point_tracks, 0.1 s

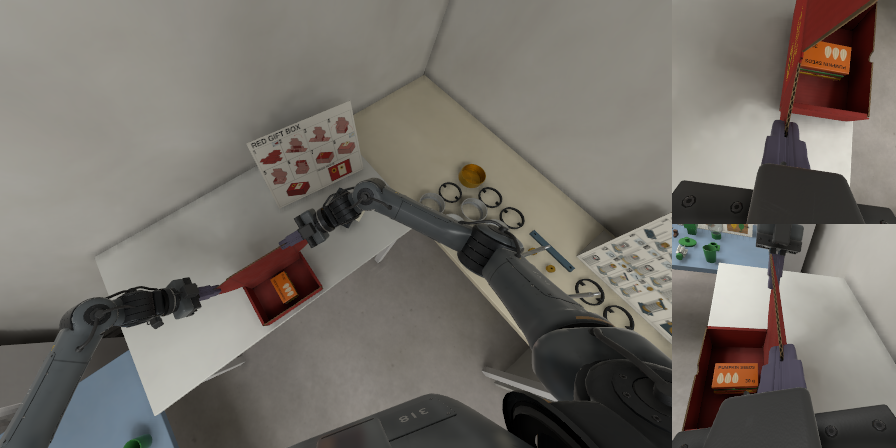R -146 56 727, -83 47 30, -51 -86 -6, 2. L -371 204 770, 46 4 89, 54 78 -31, 2. Base. Camera 987, 0 -36 -93
0: (318.0, 222.9, 0.691)
1: (286.3, 245.7, 0.728)
2: (282.4, 239.2, 0.727)
10: (173.1, 298.8, 0.664)
11: (215.0, 292.9, 0.767)
12: (212.2, 286.8, 0.774)
base: (0.000, 0.000, 0.000)

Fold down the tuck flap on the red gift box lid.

0: (322.0, 230.2, 0.695)
1: (288.2, 248.9, 0.732)
2: (284.7, 243.1, 0.728)
10: (173.1, 299.9, 0.662)
11: (214.9, 293.4, 0.766)
12: (212.4, 287.7, 0.772)
